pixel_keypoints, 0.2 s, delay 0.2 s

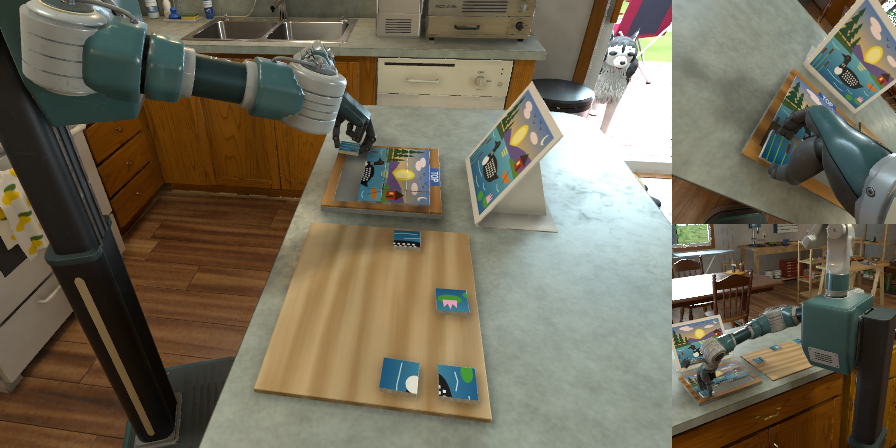R 38 -196 1131, -9 80 59, 98 17 -7, 46, tips 15 14 124, 24 74 125, 7 75 125, -10 43 56, -22 42 52. Base. Camera 1472, -2 -81 -58

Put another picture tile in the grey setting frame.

R520316508504382507524386508t500509499i500496499m500497499r500499501l500500500 B500500500
